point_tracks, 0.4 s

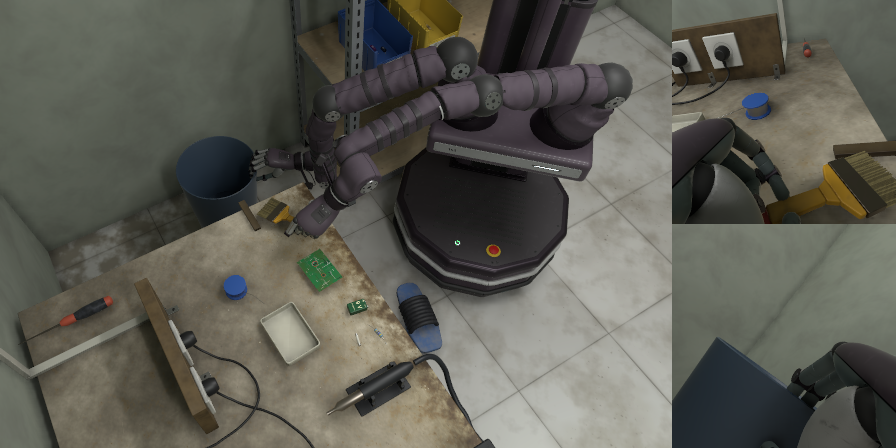R -275 -161 2014, -76 37 53, -65 -39 -66, 6, tips 16 28 139, 21 52 138, 4 46 140, -12 48 136, -28 69 120. L -97 0 1512, -33 25 91, 65 -64 41, 4, tips 17 -27 122, 17 -55 124, 7 -38 65, -10 -36 57, -23 -36 51. Camera 1965, 0 -54 -84
0: (279.3, 160.4, 1.951)
1: (257.0, 177.2, 2.023)
2: (251.4, 173.9, 2.006)
3: (0.016, 0.028, 0.139)
4: (0.021, 0.052, 0.138)
5: (0.004, 0.046, 0.140)
6: (-0.012, 0.048, 0.136)
7: (-0.028, 0.069, 0.120)
10: (311.2, 210.6, 1.403)
11: (300.4, 220.1, 1.517)
12: (294.0, 226.1, 1.507)
13: (0.017, -0.027, 0.122)
14: (0.017, -0.055, 0.124)
15: (0.007, -0.038, 0.065)
16: (-0.010, -0.036, 0.057)
17: (-0.023, -0.036, 0.051)

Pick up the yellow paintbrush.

0: (286.1, 151.4, 1.852)
1: (262.0, 173.6, 1.911)
2: (257.6, 171.5, 1.896)
3: (0.017, 0.053, 0.131)
4: (0.020, 0.043, 0.135)
5: (0.004, 0.041, 0.137)
6: (-0.011, 0.045, 0.134)
7: (-0.027, 0.069, 0.120)
10: (312.2, 209.8, 1.376)
11: (299.4, 222.6, 1.487)
12: (294.1, 227.5, 1.478)
13: (0.017, -0.033, 0.119)
14: (0.018, -0.046, 0.118)
17: (-0.023, -0.036, 0.052)
